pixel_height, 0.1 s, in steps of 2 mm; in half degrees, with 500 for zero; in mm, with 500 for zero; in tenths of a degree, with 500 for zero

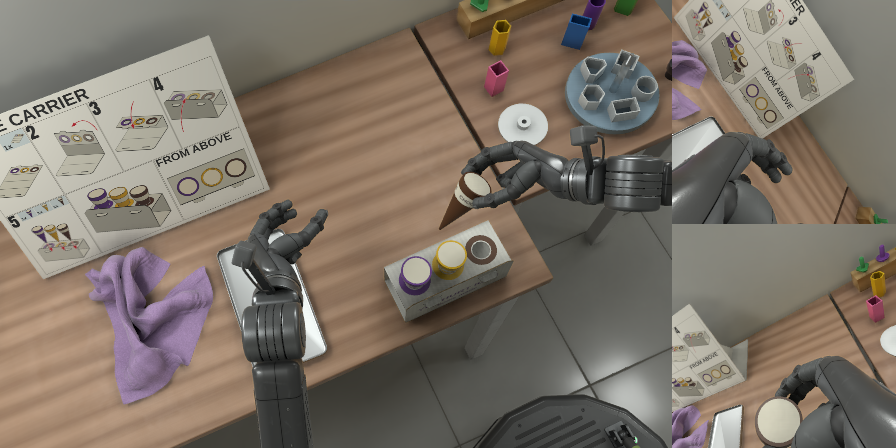R 141 982 437, -86 43 -26, -10 36 93, 43, tips 15 17 124, 24 76 125, 6 75 125, -10 43 56, -22 42 51. L -114 955 389, 55 31 78, 78 -51 -35, 50, tips 15 -15 124, 24 -79 125, 6 -79 125, -10 -40 66, -21 -39 60. Base. Camera 2067, -6 93 36, 100 7 0

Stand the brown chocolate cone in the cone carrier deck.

R483193540513495486486t501511498i499493499m500494498r500500500l500500500 L295217557493502515500t500500500i500501501m500500500r500500500l500500500 B500500500
